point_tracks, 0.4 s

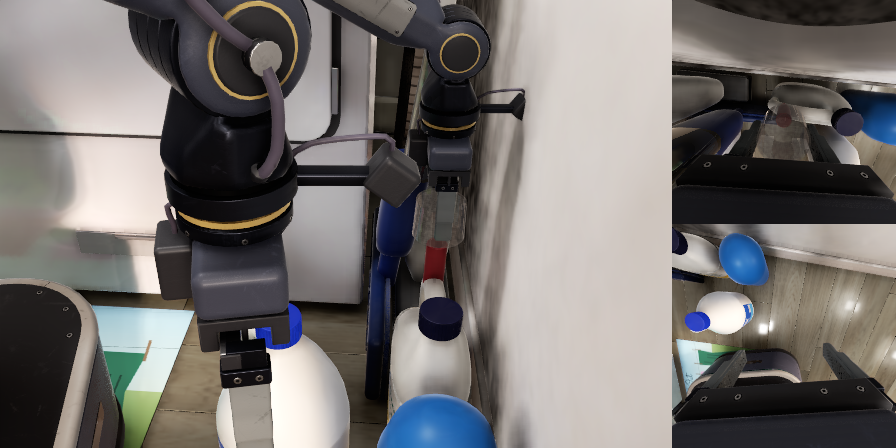R -56 97 425, -1 84 54, 16 53 -83, 110. L 135 -12 833, 2 84 55, -7 55 -84, 64. Camera 765, 0 -84 -54
0: (234.9, 215.9, 0.360)
1: (244.5, 307.4, 0.478)
2: (254.9, 453.9, 0.371)
10: (447.1, 127.9, 0.767)
11: (442.5, 232.0, 0.798)
12: (438.0, 197.0, 0.868)

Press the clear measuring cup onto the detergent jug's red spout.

0: (235.1, 216.3, 0.360)
1: (244.7, 307.4, 0.479)
2: (255.1, 454.1, 0.371)
10: (446.2, 136.7, 0.774)
11: (441.5, 238.2, 0.807)
12: (437.5, 205.5, 0.872)
